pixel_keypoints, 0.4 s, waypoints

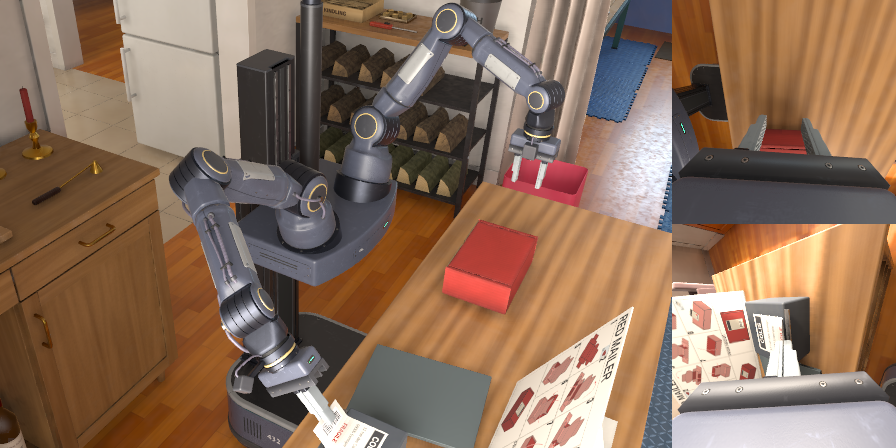R -17 321 1129, 57 81 16, -68 35 65, 0. L 480 -112 1702, -4 83 55, 86 31 -41, 50. Base. Camera 990, 3 -83 -55

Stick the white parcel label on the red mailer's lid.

R450696493497777492486781495 L698368500 B500500500
